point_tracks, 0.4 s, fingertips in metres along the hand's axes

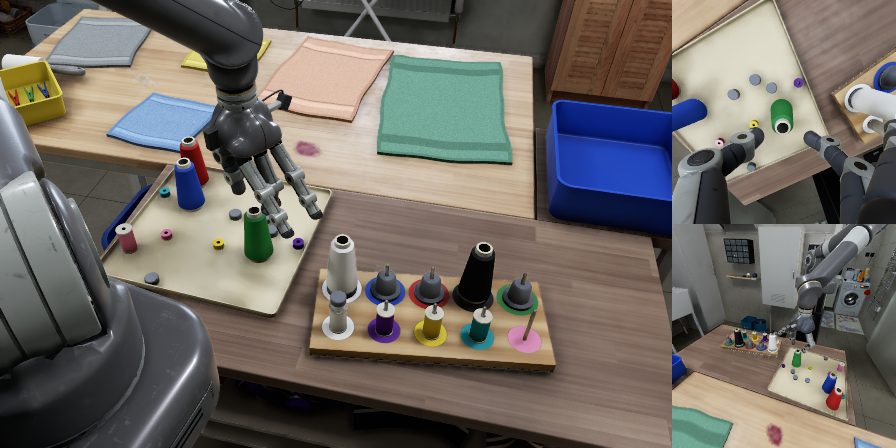R -142 -51 1011, 3 75 66, 70 45 -55, 53, tips 0 -39 176, 30 124 157, 0 37 178, -30 125 157. Base. Camera 1620, 0 -73 -68
0: (242.0, 132.0, 0.931)
1: (237.8, 183.5, 1.030)
2: (264.9, 201.9, 0.991)
3 thumb: (0.000, -0.039, 0.176)
4 index: (0.030, 0.124, 0.157)
5 middle: (0.000, 0.037, 0.178)
6 ring: (-0.030, 0.125, 0.157)
base: (0.000, 0.000, 0.000)

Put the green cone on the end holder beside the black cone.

0: (243.0, 136.8, 0.937)
1: (238.5, 187.3, 1.037)
2: (265.7, 206.0, 0.997)
3 thumb: (0.000, -0.040, 0.176)
4 index: (0.030, 0.124, 0.158)
